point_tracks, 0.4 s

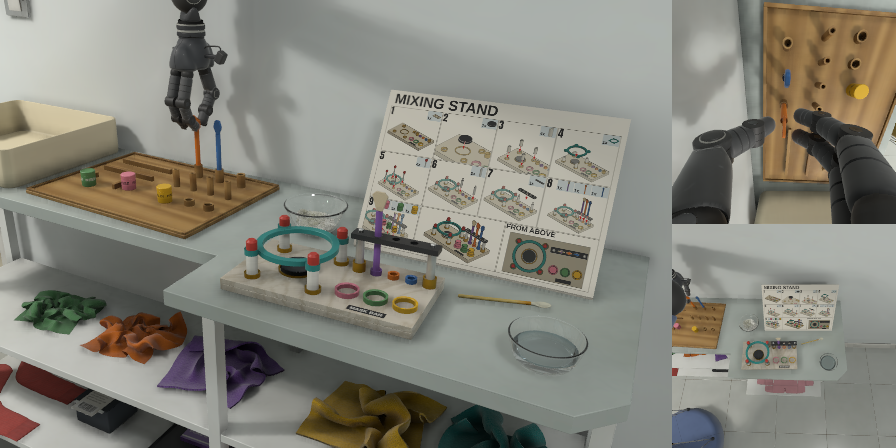R -312 -234 1460, -3 92 39, -48 33 -81, 22, tips 0 -23 176, 15 22 178, -15 22 178. Base. Camera 518, 3 -92 -40
0: (191.9, 63.1, 1.413)
1: (201.0, 116.0, 1.477)
2: (188.6, 119.7, 1.443)
3: (0.000, -0.023, 0.176)
4: (0.015, 0.022, 0.178)
5: (-0.015, 0.022, 0.178)
base: (0.000, 0.000, 0.000)

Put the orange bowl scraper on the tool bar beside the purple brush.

0: (191.7, 62.8, 1.413)
1: (199.7, 116.0, 1.473)
2: (189.7, 119.0, 1.446)
3: (0.000, -0.019, 0.176)
4: (0.015, 0.018, 0.178)
5: (-0.015, 0.017, 0.178)
